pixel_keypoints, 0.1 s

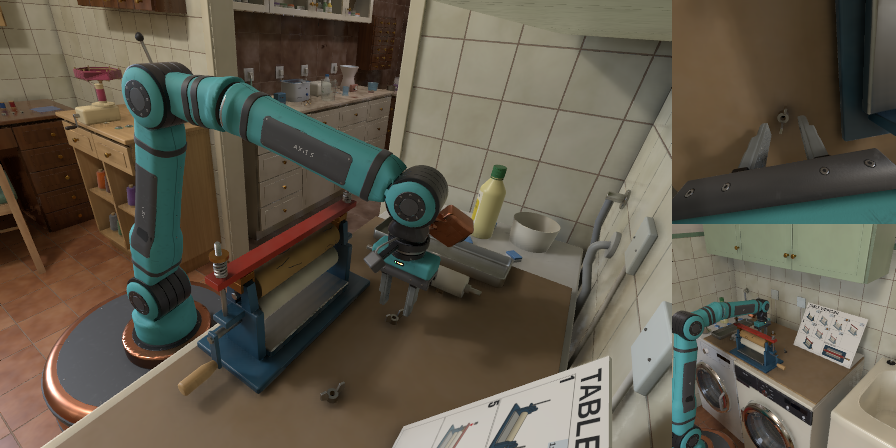R 115 150 667, -6 87 49, -81 -33 48, 39. Base. Camera 510, 7 -87 -49

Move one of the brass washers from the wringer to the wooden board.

R561489428568588429535567437 B500500500
